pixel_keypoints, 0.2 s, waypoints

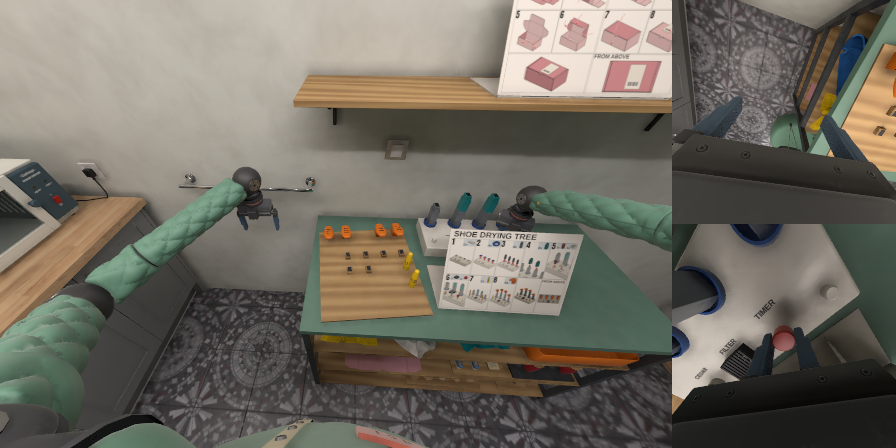R 691 58 963, 0 71 70, 84 38 -39, 29. L -286 10 893, 0 72 70, 100 0 0, 110. Base. Camera 1637, 0 -71 -70

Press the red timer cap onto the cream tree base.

R679489505659518502669524507 L418466500442502500409502500 B500500500
